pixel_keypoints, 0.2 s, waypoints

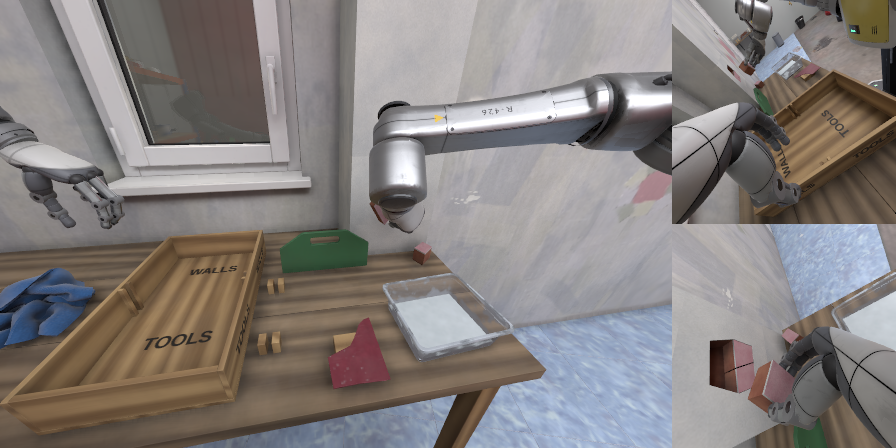R 123 -42 536, -27 -12 96, 79 55 29, 44, tips 14 20 134, 25 79 135, 7 80 135, -11 47 60. L -483 -7 435, 0 89 45, -99 6 -11, 56, tips 13 -15 134, 25 -87 136, 7 -87 135, -11 -43 71. Base. Camera 1236, 0 -89 -45

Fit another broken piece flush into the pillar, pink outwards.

R587478504548459502560479498t500536489i498481495m499483494r500500500 L217399499232495500272492499t500501500m500501500r500500500 B500500500
